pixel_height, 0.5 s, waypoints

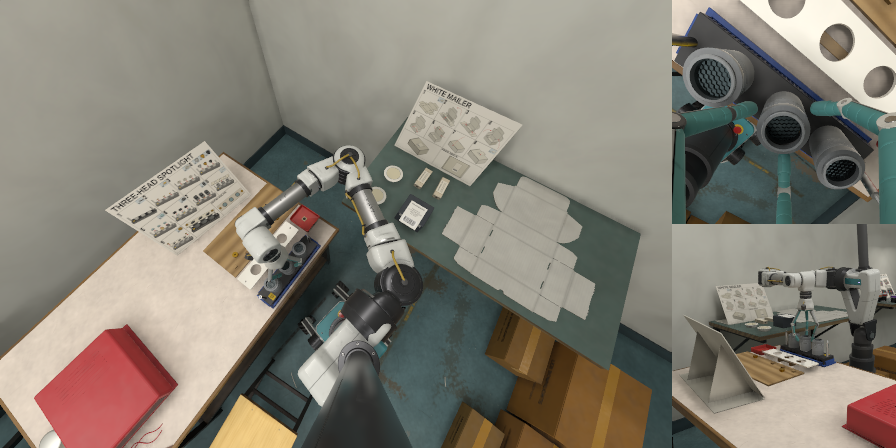R -199 885 163, 0 100 0, 46 0 89, 66, tips 0 -39 200, 34 20 199, -34 20 199. Base. Camera 987, 0 93 36, 100 0 0

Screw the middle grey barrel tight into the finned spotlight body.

R285265102500349500501t500500500i500500500m500500500 B500500499
